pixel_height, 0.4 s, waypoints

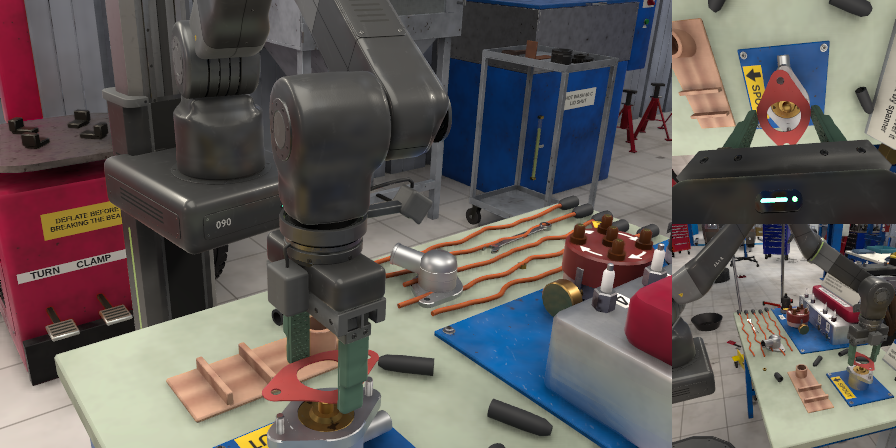R -9 356 505, 0 100 1, 57 1 -83, 72. Camera 465, 0 39 92, 100 -1 0

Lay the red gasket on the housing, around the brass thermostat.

R324379102499500500499
